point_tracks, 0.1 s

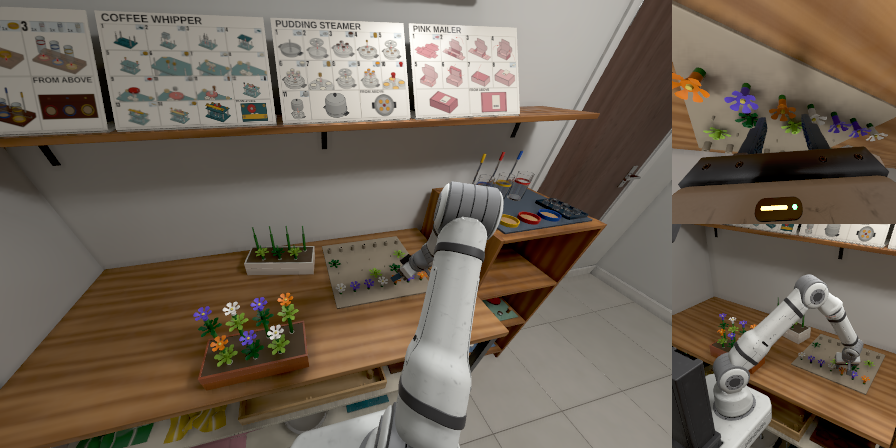R 257 211 926, -33 51 79, -74 38 -55, 49. Base. Camera 765, 0 -83 -56
0: (414.9, 263.2, 0.831)
1: (402.1, 269.8, 0.945)
2: (392.2, 278.3, 0.907)
base: (0.000, 0.000, 0.000)

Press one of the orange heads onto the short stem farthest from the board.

0: (414.9, 263.2, 0.831)
1: (402.1, 269.8, 0.945)
2: (392.1, 278.3, 0.907)
